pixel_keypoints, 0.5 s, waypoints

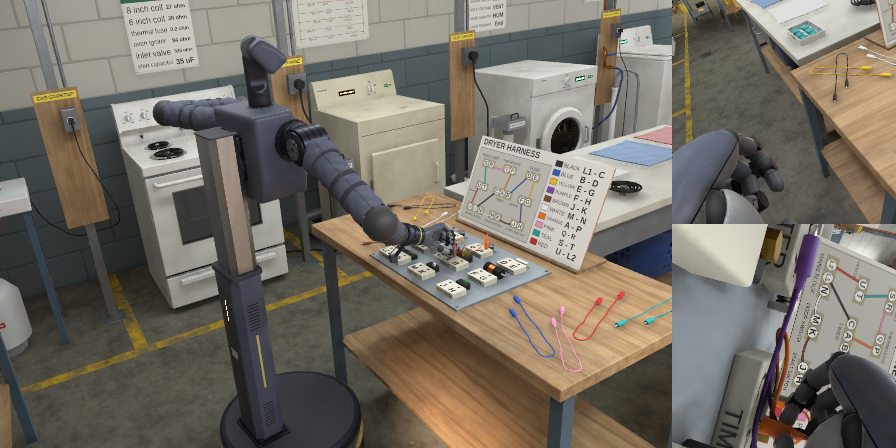R 389 85 1870, 88 46 -13, 35 -44 83, 0, tips 16 35 106, 19 55 108, 7 45 62, -10 44 56, -22 42 51. L -232 -305 2354, 22 97 7, -90 23 -36, 13, tips 17 -27 106, 18 -67 108, 6 -44 74, -10 -40 66, -21 -39 60. Base. Camera 865, -8 -92 -38

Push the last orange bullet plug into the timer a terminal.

R586518502619548500620542504t505525483i506477482m500500500r500500499l500500500 L435342500438387500446385500t500500500i499499500m500500500r500500499l501500500 B500500500
